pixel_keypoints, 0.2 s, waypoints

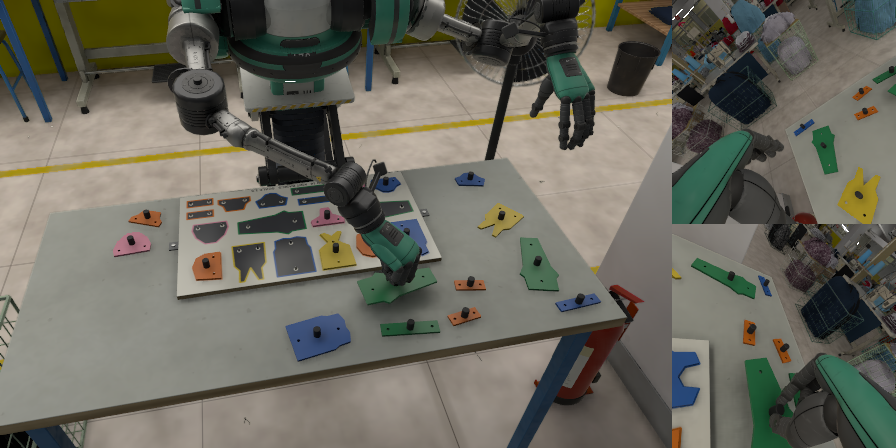R 116 101 985, 1 74 67, 87 32 -36, 2, tips 15 33 125, 16 57 126, 6 44 67, -10 40 59, -21 40 53. L 424 -192 1032, -1 73 68, -26 -66 71, 96, tips 15 12 123, 21 -106 124, 4 -106 125, -12 -107 122, -28 -104 102. Base. Camera 783, 0 -74 -68

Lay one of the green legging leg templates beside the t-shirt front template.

R562475516553544514561549516t501510497i502488496m500500498r500501498l500500499 L730270500 B500500500
